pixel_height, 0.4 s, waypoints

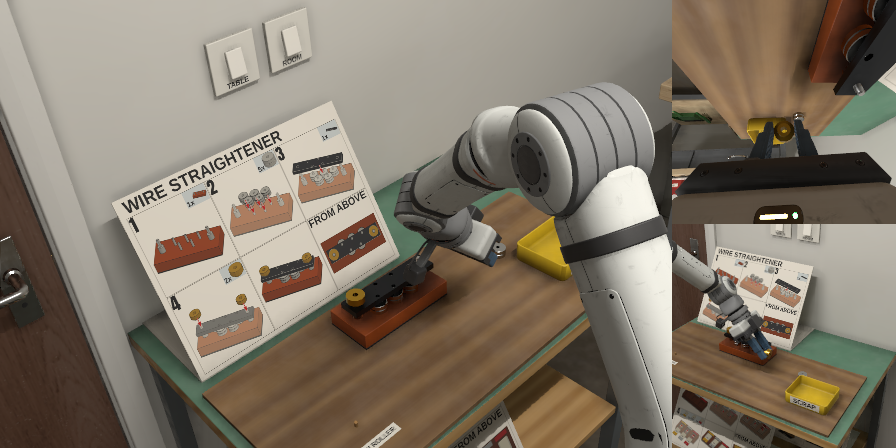R 155 731 929, 41 79 46, -74 0 67, 29. Camera 825, -6 57 82, 100 10 0

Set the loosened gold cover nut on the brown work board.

R483273060510498491491
